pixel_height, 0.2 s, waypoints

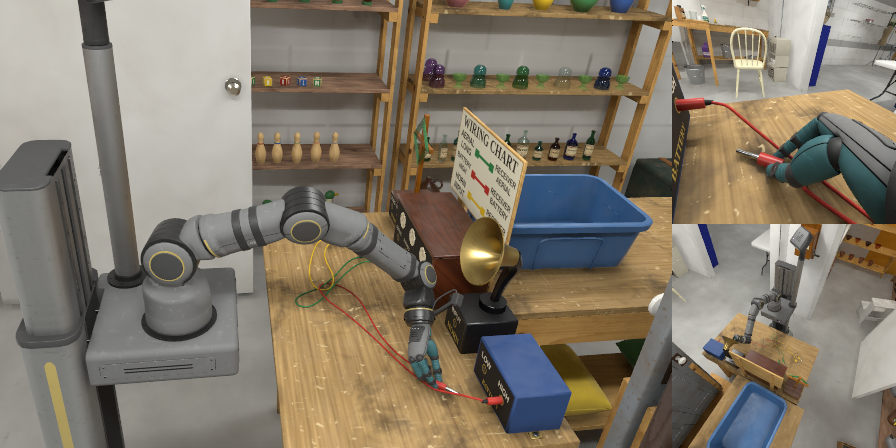R 250 834 886, 48 80 -37, -61 0 -80, 0, tips 13 31 105, 14 51 107, 5 37 57. Base. Camera 847, 3 48 88, 100 -6 0

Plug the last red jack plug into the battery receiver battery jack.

R431370036501499500499t502524489i504472488m500500498 B500500500
